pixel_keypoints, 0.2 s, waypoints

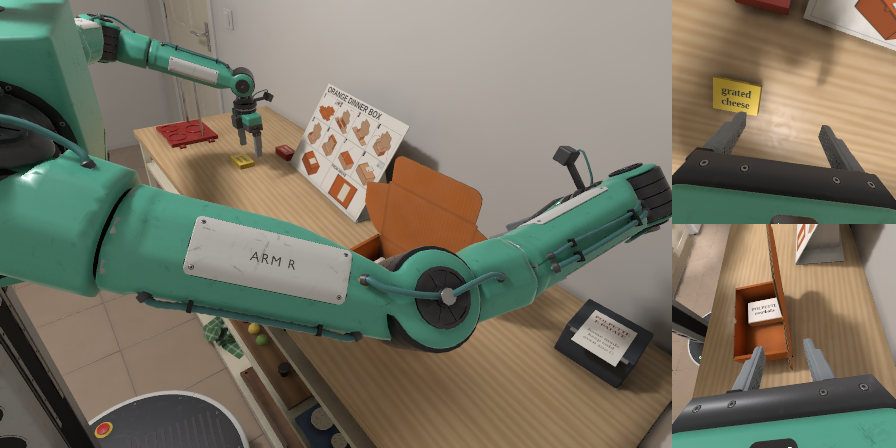R 304 18 718, -52 27 81, 73 -35 58, 51. L -276 -249 1308, -1 80 60, 61 48 -63, 96. Base. Camera 1474, 5 -82 -57

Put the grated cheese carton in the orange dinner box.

R735485500 L403327531417389528399370531 B500500500
